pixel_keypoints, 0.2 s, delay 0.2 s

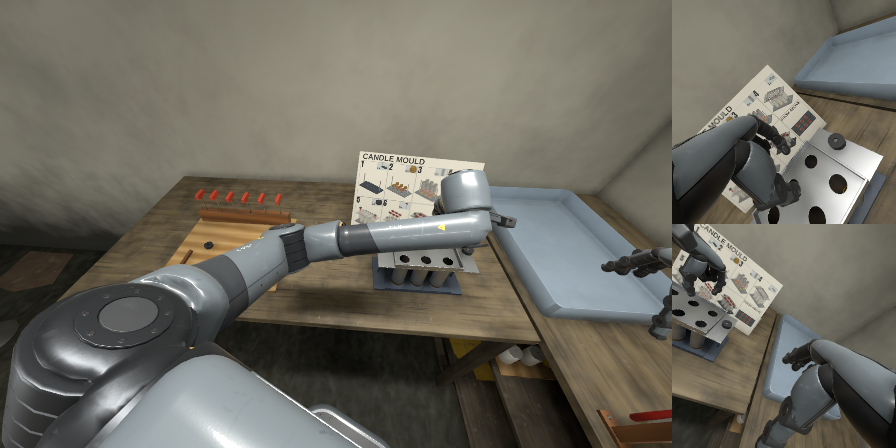R 504 120 375, 1 72 70, 32 -66 68, 96, tips 17 -13 122, 29 106 123, 6 107 125, -18 107 121. L 288 17 600, 0 70 72, -42 65 -64, 25, tips 17 -18 123, 26 -75 125, 6 -44 75, -13 -40 66. Base. Head 27 45. Camera 647, 0 -71 -70

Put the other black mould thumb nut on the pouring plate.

R871538500t500500500i500500500m500500500r500500500 L578457546565516537566500539t500500500i500500500m500500500r500500500 B500500500
